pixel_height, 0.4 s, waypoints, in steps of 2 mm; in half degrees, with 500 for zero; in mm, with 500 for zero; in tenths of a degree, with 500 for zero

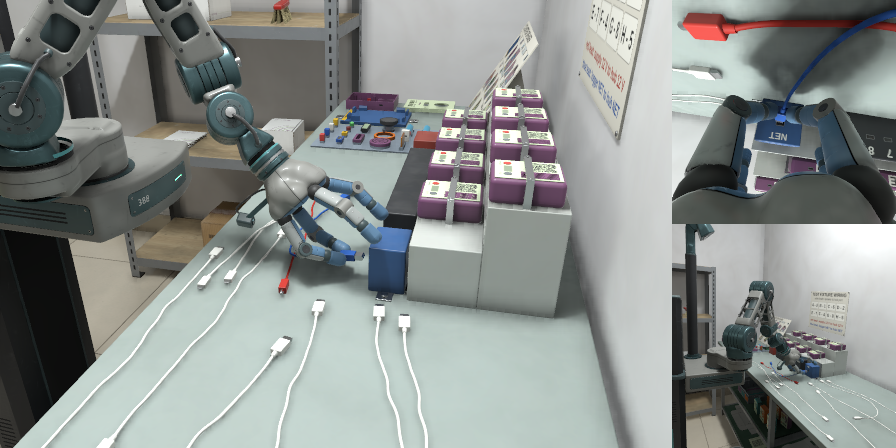R 12 425 802, 67 71 -22, 63 -38 67, 87, tips 0 -23 157, 16 0 155, 0 83 158, -87 0 158. Base. Camera 1276, 0 44 90, 100 1 0

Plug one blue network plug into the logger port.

R348246425498499500485t500514494i485499492m500500500r500500501
